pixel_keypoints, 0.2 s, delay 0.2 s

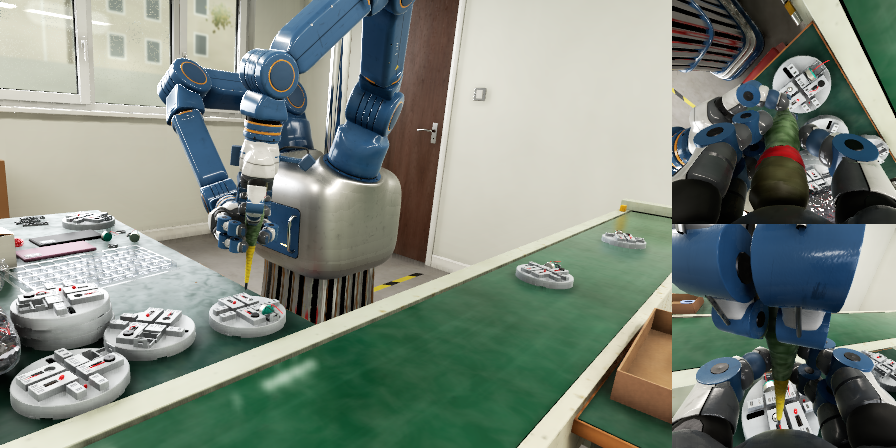R -148 21 795, 43 34 -83, -89 0 -46, 16, tips 0 -21 116, 15 20 117, -15 14 117. L -137 -26 775, -16 94 30, 15 32 -94, 20, tips 0 24 115, 17 -19 117, -17 -18 116. Camera 360, 8 -97 -24

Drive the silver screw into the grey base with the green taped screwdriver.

R396483500425516502402517498t500497499i500504499m500504499 L426368500418478510418471491t500491496i496509495m503505498
